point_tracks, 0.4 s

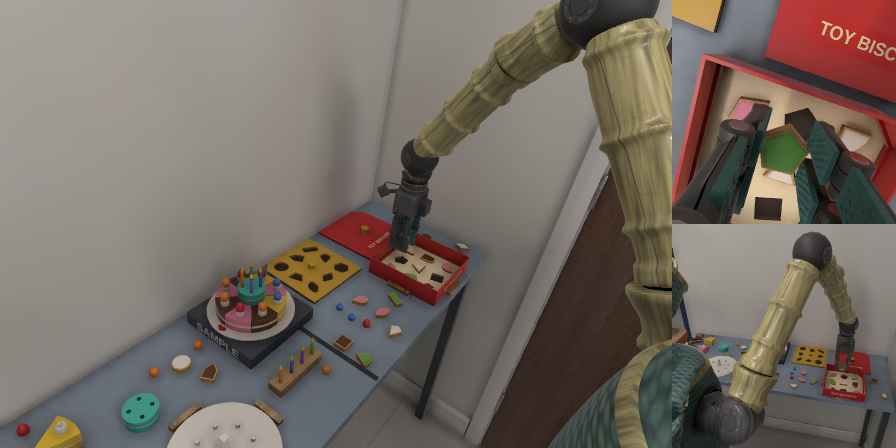R 170 40 1150, -9 84 53, 57 -39 72, 30. Base. Camera 714, 10 -84 -53
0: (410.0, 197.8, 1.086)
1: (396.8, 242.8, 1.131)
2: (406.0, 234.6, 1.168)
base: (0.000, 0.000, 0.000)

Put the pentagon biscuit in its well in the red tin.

0: (411.4, 199.8, 1.106)
1: (398.8, 242.8, 1.156)
2: (406.7, 236.4, 1.185)
